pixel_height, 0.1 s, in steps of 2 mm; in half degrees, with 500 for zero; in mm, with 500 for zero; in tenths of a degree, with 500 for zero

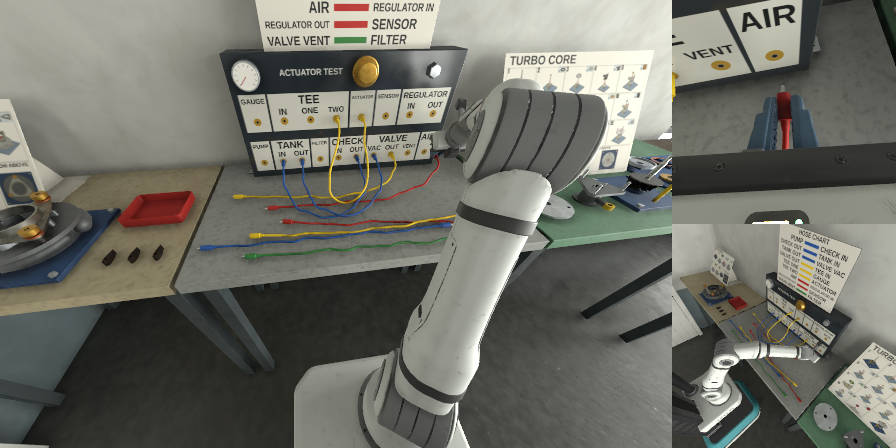R 341 351 719, -2 72 69, 100 -1 4, 12. Base. Camera 1278, 0 69 72, 100 0 0

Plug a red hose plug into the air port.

R432151461501489500488 B500500500
